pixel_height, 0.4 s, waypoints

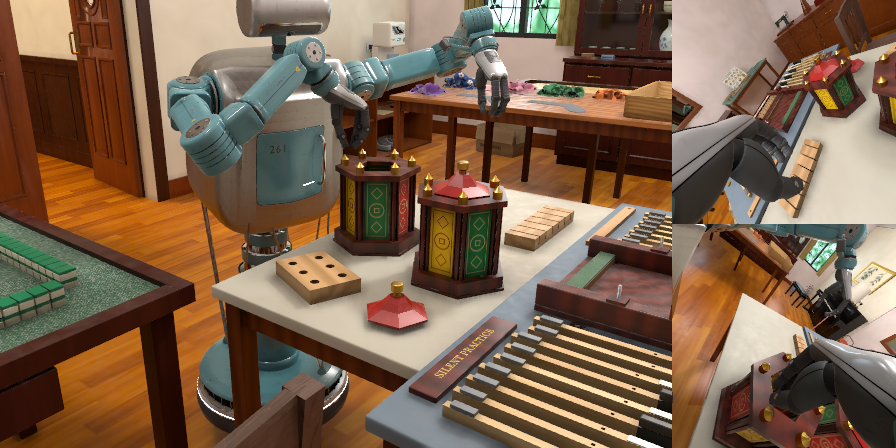R 27 312 1393, 1 100 0, 94 -1 35, 5, tips 15 37 125, 20 57 127, 5 56 126. L 364 261 1505, 0 100 0, -35 0 94, 32, tips 15 -23 124, 24 -71 125, 7 -71 125. Base. Camera 544, 0 34 94, 100 1 0

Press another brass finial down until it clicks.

R343145227500500500499t500500500i500501500m500500500 L488109282500500500501t500500500i500500500m500500500 B500500500
